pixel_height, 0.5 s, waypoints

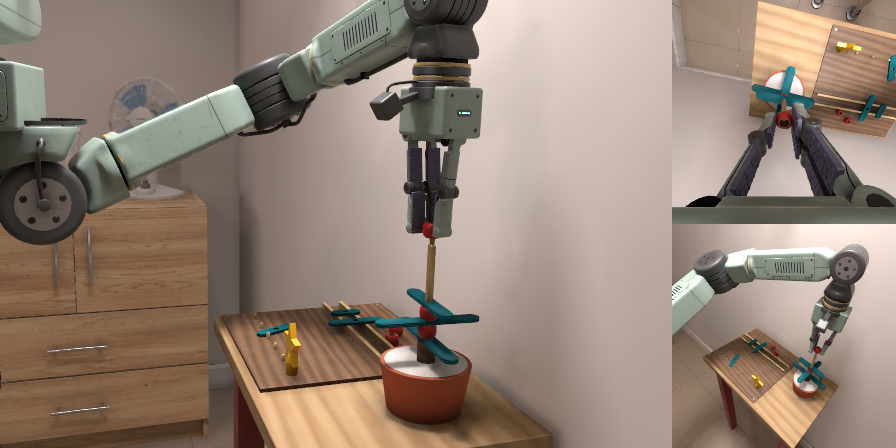R 115 129 749, 0 100 0, -49 0 87, 20. Base. Camera 353, 0 18 98, 100 -3 0

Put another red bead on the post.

R432235205500500500491 B500500500
